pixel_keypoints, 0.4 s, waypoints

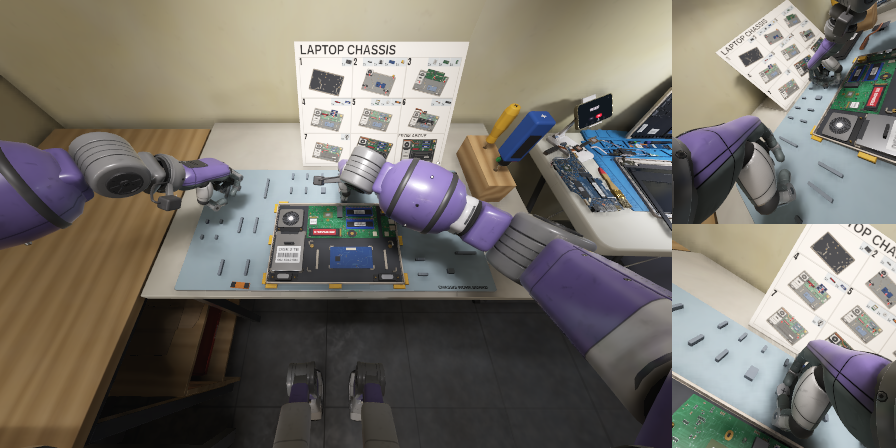R 19 -93 632, -8 49 87, 0 -87 50, 5, tips 18 31 107, 18 60 107, 7 43 68, -10 40 60. L -250 -57 527, 0 50 87, -50 75 -43, 5, tips 18 -32 106, 18 -62 108, 7 -43 74, -10 -40 66. Base. Head 0 60. Camera 512, 0 -50 -87

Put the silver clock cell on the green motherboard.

R512399459507451469507444463t501506497i501496499m500500496r500501497 L368406500391466503396459498t500500500i500500500m500500500r500501499 B500500500 E500500
